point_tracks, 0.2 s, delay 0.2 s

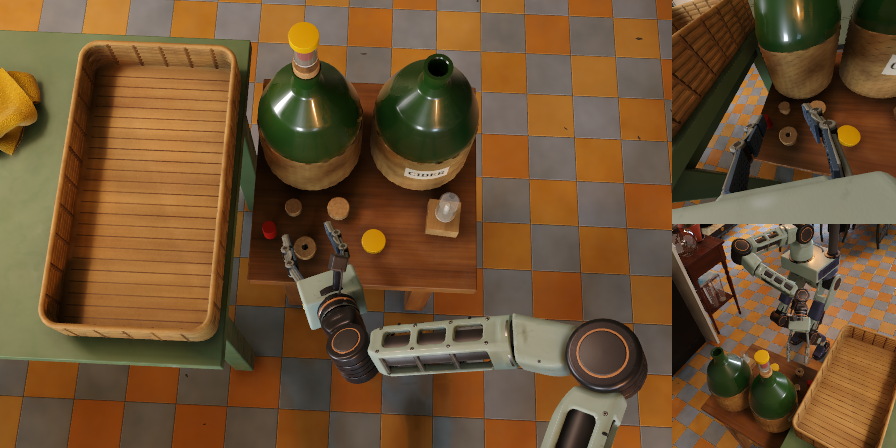R -45 28 1364, -26 -58 77, 95 -30 9, 64. Camera 1432, 0 -30 -96
0: (326.1, 283.0, 1.271)
1: (285.9, 246.3, 1.360)
2: (332.0, 231.7, 1.368)

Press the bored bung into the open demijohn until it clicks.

0: (316.3, 287.8, 1.312)
1: (280.6, 249.8, 1.402)
2: (326.1, 238.0, 1.408)
